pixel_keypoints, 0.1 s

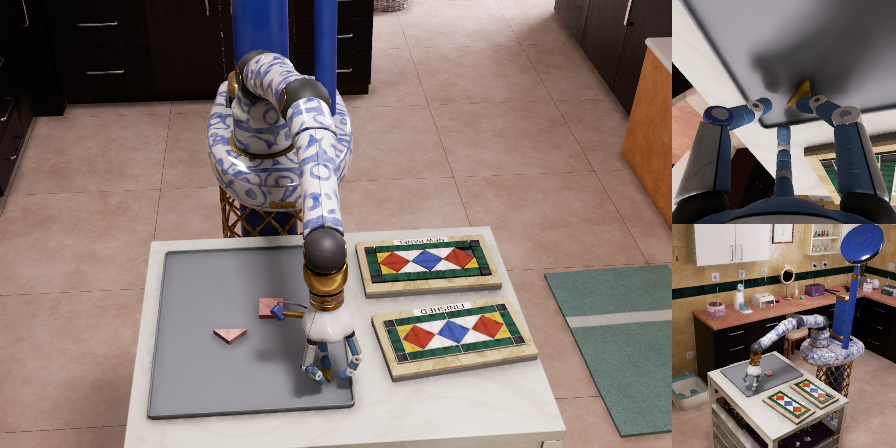R -11 263 1531, 3 87 49, 70 -37 61, 33, tips 0 -24 146, 22 12 147, -21 12 146. Base. Camera 2001, 1 -79 -61

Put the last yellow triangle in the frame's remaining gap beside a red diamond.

R491631499483719504500701500t500503499i495498498m504498498 B500500500
